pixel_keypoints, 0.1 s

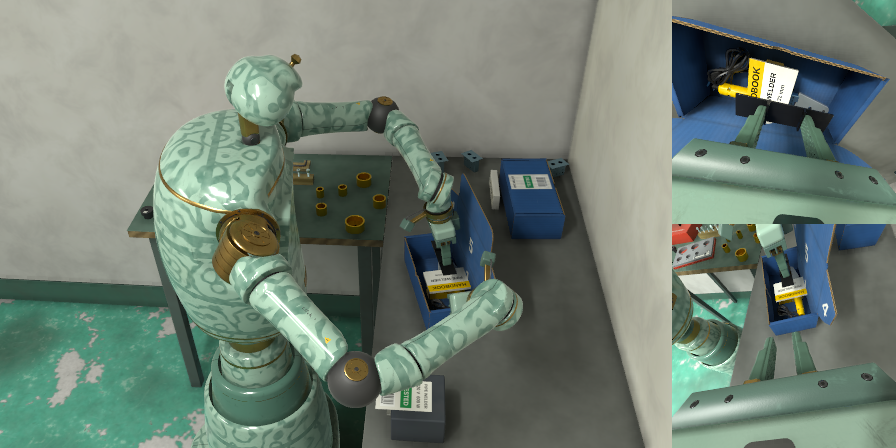R 273 161 1410, -6 8 99, 99 -12 7, 24. L 268 71 1682, 19 75 64, -13 -62 77, 50. Base. Camera 1222, -5 -79 -61

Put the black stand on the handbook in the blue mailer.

R644616500 L603495489605537487611562490 B500500500
